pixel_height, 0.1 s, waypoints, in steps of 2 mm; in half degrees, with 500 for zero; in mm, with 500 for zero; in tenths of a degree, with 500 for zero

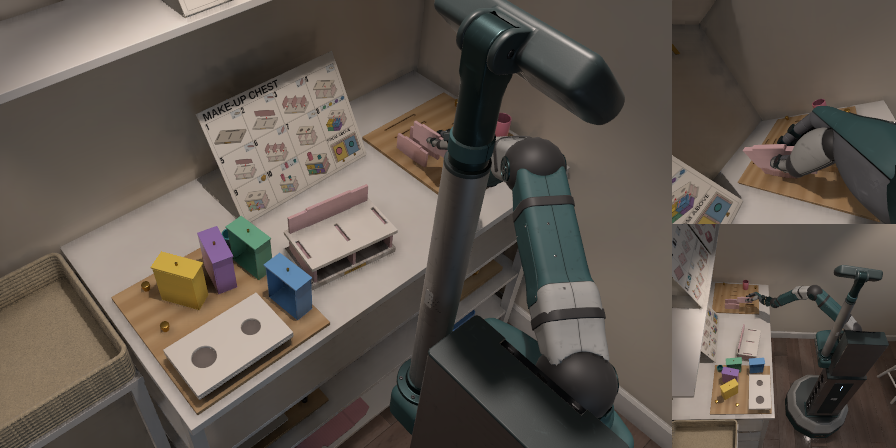R 246 1030 1266, -64 40 65, 73 5 69, 3, tips 15 38 125, 22 56 126, 4 57 125. Base. Camera 1980, 0 73 69, 100 0 0

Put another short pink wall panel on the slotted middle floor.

R433138475499501499497t502517494i498489495m500495497 B377506443
